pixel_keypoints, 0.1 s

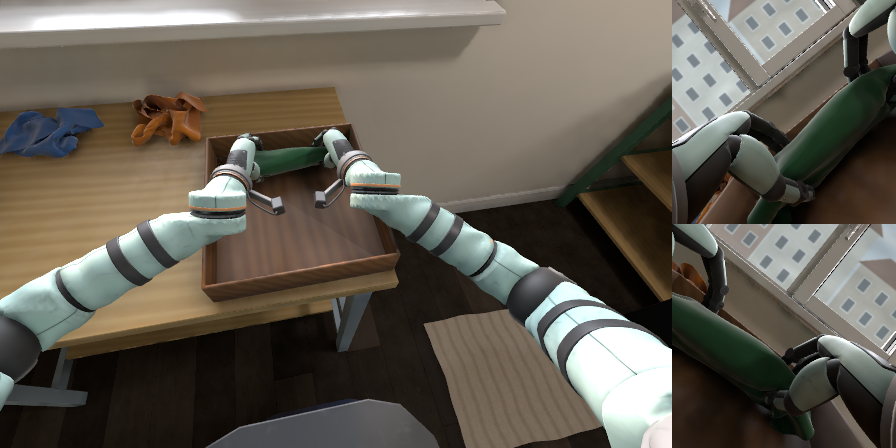R -30 -148 624, -36 -2 93, -17 -98 -9, 8, tips 12 22 105, 25 48 106, 4 38 102. L -156 -129 603, 5 -8 100, 8 99 8, 47, tips 13 -2 104, 17 -62 106, 3 -61 106. Base. Camera 488, 5 -54 -84

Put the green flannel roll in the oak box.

R506375501485405500483391502t502524492i492483493m500499500 L400389497425425496423387500t502467495i500517496m501510497 B500500500
